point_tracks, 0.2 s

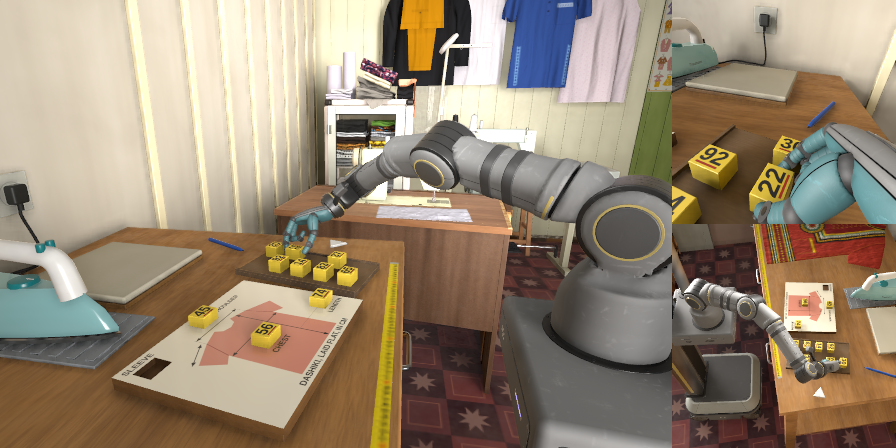R -90 54 890, -25 91 -32, -92 -11 39, 20, tips 13 17 105, 13 61 105, 6 37 60. Base. Camera 347, 0 -96 -29
0: (309.5, 199.5, 0.929)
1: (302.9, 248.3, 0.882)
2: (287.4, 245.9, 0.898)
3: (0.013, 0.017, 0.105)
4: (0.013, 0.061, 0.105)
5: (0.006, 0.037, 0.060)
base: (0.000, 0.000, 0.000)

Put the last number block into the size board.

0: (309.3, 192.2, 0.924)
1: (299.7, 240.4, 0.880)
2: (290.0, 239.0, 0.890)
3: (0.013, 0.023, 0.104)
4: (0.014, 0.055, 0.105)
5: (0.006, 0.037, 0.057)
